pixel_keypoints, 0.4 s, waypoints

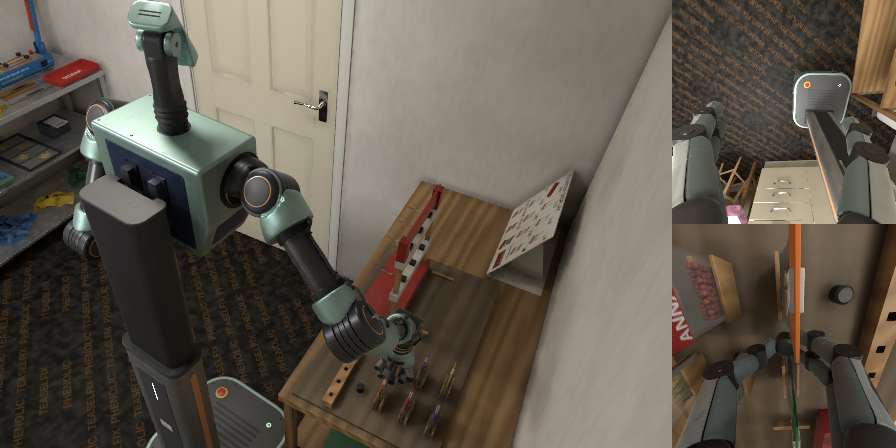R 157 427 1441, -7 75 66, -89 -34 30, 12, tips 0 -16 145, 12 14 146, -12 13 147. L -477 12 1677, -9 73 68, 81 45 -38, 126, tips 0 75 145, 12 -74 147, -12 -74 147. Base. Camera 1329, 5 -75 -66

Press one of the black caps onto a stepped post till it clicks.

R530615508522657510516652506t500512496i500491497m500491497 L349462500 B500500500
